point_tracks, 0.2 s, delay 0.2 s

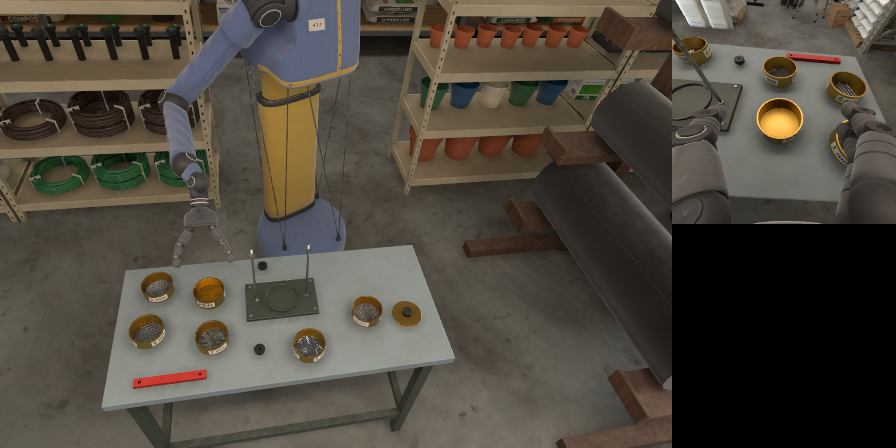R -449 119 1496, 10 99 -11, -98 8 -19, 151, tips 0 -88 177, 15 86 179, -15 86 179. Base. Camera 1345, 8 -68 -73
0: (200.1, 223.2, 1.509)
1: (228.3, 256.0, 1.512)
2: (176.0, 260.6, 1.479)
3: (0.000, -0.088, 0.177)
4: (0.015, 0.086, 0.179)
5: (-0.015, 0.086, 0.179)
base: (0.000, 0.000, 0.000)

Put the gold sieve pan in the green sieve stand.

0: (203.0, 240.9, 1.536)
1: (226.0, 273.5, 1.536)
2: (184.1, 277.4, 1.510)
3: (0.000, -0.073, 0.177)
4: (0.015, 0.067, 0.178)
5: (-0.015, 0.067, 0.178)
